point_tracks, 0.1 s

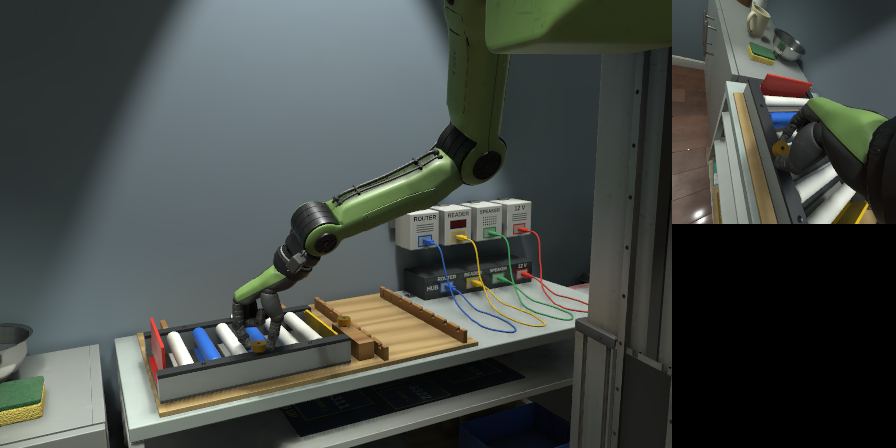R -129 198 941, 3 98 18, -95 -3 32, 10, tips 11 30 124, 18 65 125, 7 45 69, -10 42 61. Base. Camera 437, -3 -98 -18
0: (254.0, 272.0, 0.919)
1: (266.1, 342.4, 0.936)
2: (249.8, 340.6, 0.946)
3: (0.011, 0.030, 0.124)
4: (0.018, 0.065, 0.125)
5: (0.007, 0.045, 0.069)
6: (-0.010, 0.042, 0.061)
base: (0.000, 0.000, 0.000)

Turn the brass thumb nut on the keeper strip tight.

0: (254.0, 271.8, 0.919)
1: (263.4, 342.0, 0.937)
2: (252.6, 340.8, 0.944)
3: (0.016, 0.030, 0.124)
4: (0.015, 0.065, 0.125)
5: (0.007, 0.045, 0.068)
